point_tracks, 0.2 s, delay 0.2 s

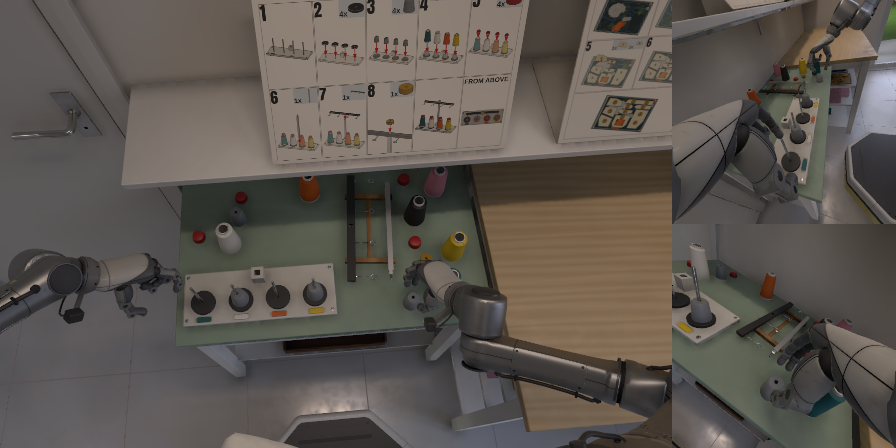R 176 153 1116, -20 45 87, -25 -88 40, 41, tips 14 23 134, 26 79 136, 7 79 135, -11 43 71. L -347 151 1009, 23 62 75, -77 59 -26, 39, tips 13 -13 128, 16 -89 129, 7 -47 80, -11 -44 71. Base. Camera 1884, 0 -41 -91
0: (435.7, 272.8, 1.012)
1: (419.9, 306.2, 1.104)
2: (411.1, 280.3, 1.129)
3: (0.014, 0.023, 0.134)
4: (0.026, 0.079, 0.136)
5: (0.007, 0.079, 0.135)
6: (-0.011, 0.043, 0.071)
10: (127.0, 265.5, 0.919)
11: (146.5, 308.9, 1.001)
12: (172.0, 290.2, 1.016)
13: (0.013, -0.013, 0.128)
14: (0.016, -0.089, 0.129)
15: (0.007, -0.047, 0.080)
16: (-0.011, -0.044, 0.071)
base: (0.000, 0.000, 0.000)

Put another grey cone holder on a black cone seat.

0: (432.6, 277.2, 1.036)
1: (416.8, 307.6, 1.130)
2: (409.3, 285.1, 1.152)
3: (0.015, 0.027, 0.134)
4: (0.025, 0.073, 0.136)
5: (0.007, 0.074, 0.135)
10: (127.0, 265.6, 0.919)
11: (146.4, 309.0, 1.001)
12: (172.1, 290.2, 1.016)
13: (0.013, -0.012, 0.128)
14: (0.017, -0.088, 0.130)
